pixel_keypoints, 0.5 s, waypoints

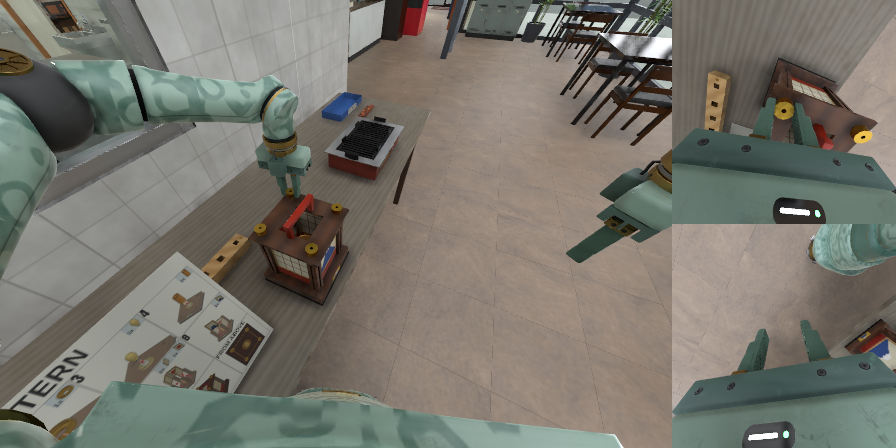R 390 35 343, 1 64 77, -90 34 -27, 46. L -116 -85 572, -1 65 76, 96 21 -17, 24. Base. Camera 1416, 0 -64 -77

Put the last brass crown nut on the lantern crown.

R845444496764521501739544500 L446387503464446521444454483 B500500500
